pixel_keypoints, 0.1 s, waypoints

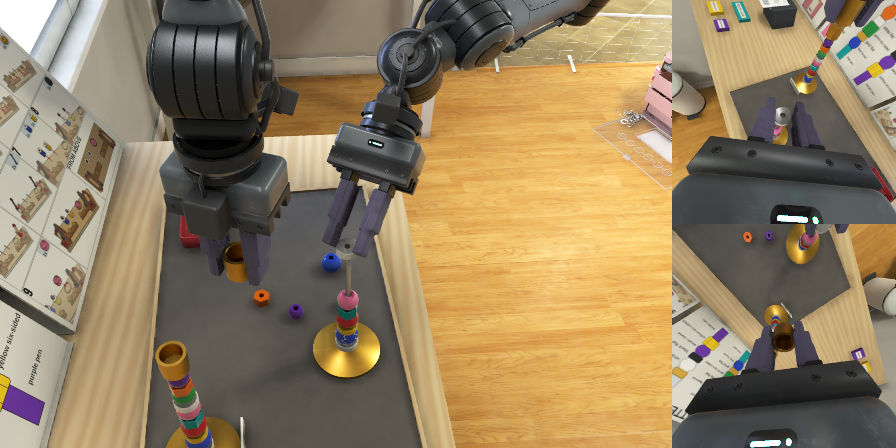R -91 36 602, 0 70 71, 95 22 -22, 29. L 13 18 707, -35 94 -7, -90 -31 31, 26. Base. Camera 738, 0 -70 -71

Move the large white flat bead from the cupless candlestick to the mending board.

R387409502394551496413558507 L542340489491484488520499492 B500500500
